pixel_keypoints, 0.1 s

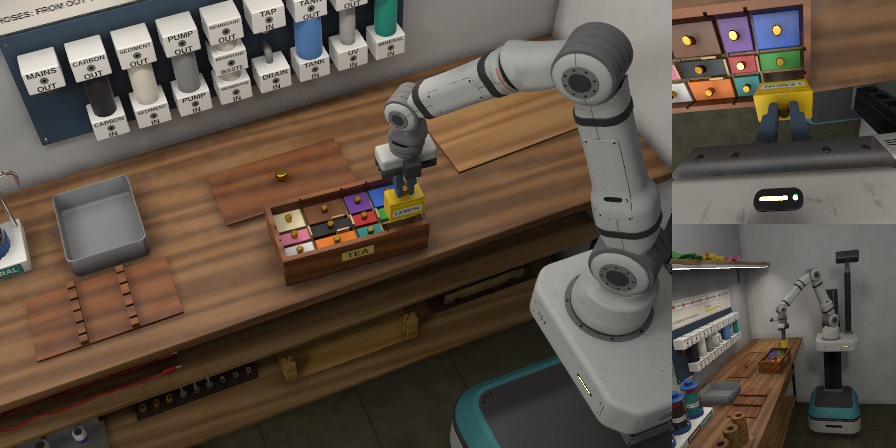R 137 -70 1695, 4 63 78, 95 -25 16, 14. Base. Camera 1463, -3 -62 -78

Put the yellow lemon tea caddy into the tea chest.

R568390506560455506572449505 B500500500
